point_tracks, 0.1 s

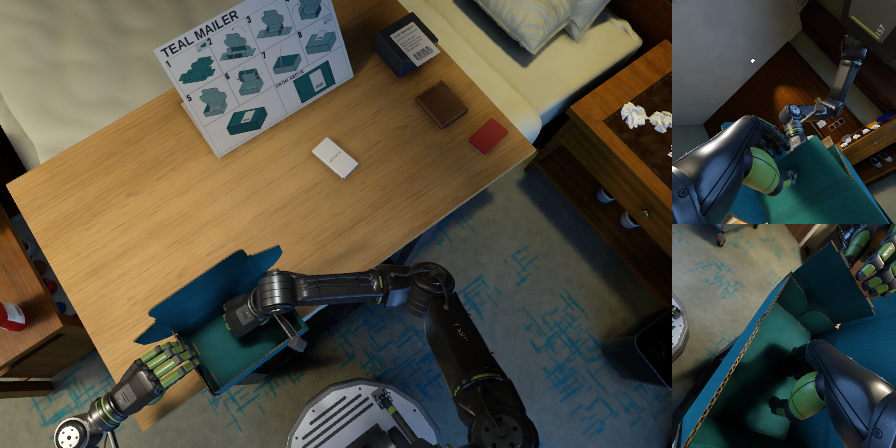R -179 207 1090, 6 7 100, -86 51 1, 40, tips 15 19 124, 21 73 125, 4 75 125, -13 75 122, -28 77 109. L -285 275 947, 67 -33 67, -44 55 71, 28, tips 15 -26 124, 21 -68 126, 4 -69 125, -12 -69 122, -28 -71 109. Base. Camera 1125, 1 -30 -95
0: (241.6, 322.8, 0.970)
1: (266.3, 308.8, 1.090)
2: (243.3, 322.3, 1.090)
3: (0.015, 0.019, 0.124)
4: (0.021, 0.073, 0.125)
5: (0.004, 0.075, 0.125)
6: (-0.013, 0.075, 0.122)
7: (-0.028, 0.077, 0.109)
10: (129.6, 399.6, 0.867)
11: (185.5, 368.6, 0.964)
12: (191.1, 360.1, 0.931)
13: (0.015, -0.026, 0.124)
14: (0.021, -0.068, 0.126)
15: (0.004, -0.069, 0.125)
16: (-0.012, -0.069, 0.122)
17: (-0.028, -0.071, 0.109)
base: (0.000, 0.000, 0.000)

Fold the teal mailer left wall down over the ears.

0: (242.3, 324.1, 0.984)
1: (270.4, 308.2, 1.102)
2: (243.0, 324.5, 1.105)
4: (0.022, 0.100, 0.125)
10: (140.1, 393.1, 0.876)
11: (194.0, 362.3, 0.972)
12: (199.6, 355.4, 0.944)
13: (0.015, -0.033, 0.123)
14: (0.021, -0.062, 0.125)
15: (0.004, -0.066, 0.124)
16: (-0.012, -0.066, 0.122)
17: (-0.028, -0.068, 0.109)
